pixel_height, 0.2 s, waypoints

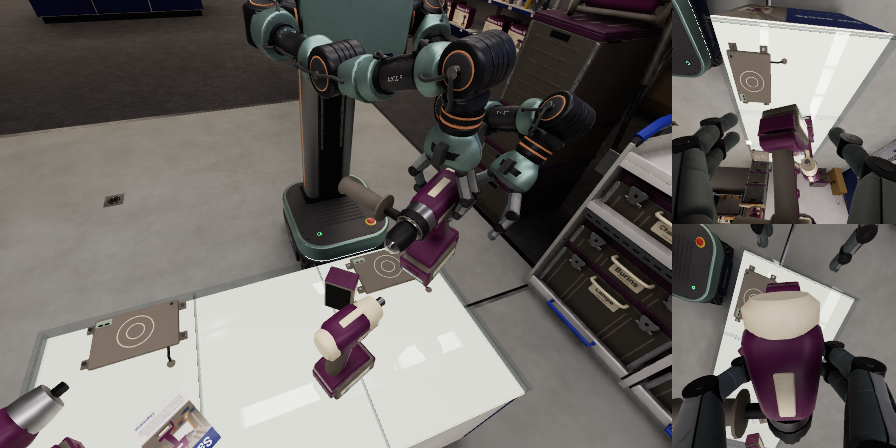R 193 374 435, 5 100 2, 70 -2 -72, 47, tips 0 -31 145, 12 33 147, -12 34 147. L 317 466 503, -43 88 -17, 37 0 -93, 100, tips 0 59 145, 12 -58 147, -12 -58 147. Camera 746, 2 71 71, 100 -3 0

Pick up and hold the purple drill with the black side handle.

R445188393500520501485t500526491i500479494m500480495 L475212282500500500499t500500500i500500500m500500500
